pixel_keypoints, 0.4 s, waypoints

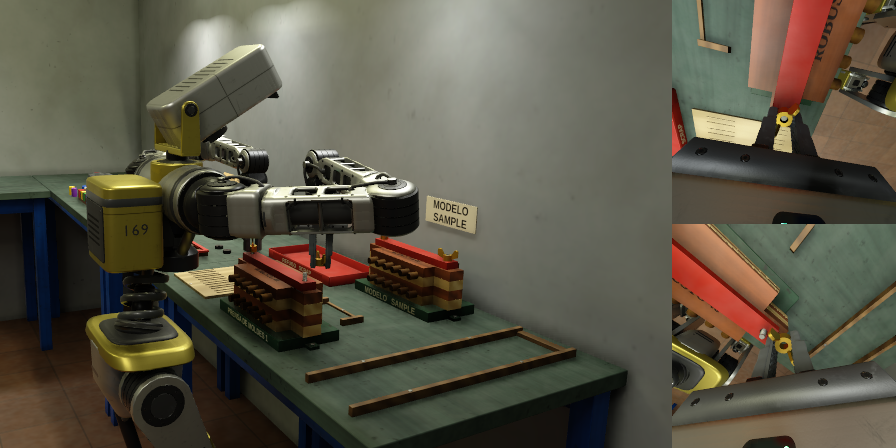R -33 81 1423, -3 98 20, 100 3 -4, 20. L -205 53 1652, -4 98 20, -85 7 -52, 20. Base. Camera 1400, 3 -98 -19

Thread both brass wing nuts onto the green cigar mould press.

R486472500476555500492556500 L417459500411532502422530499 B500500500
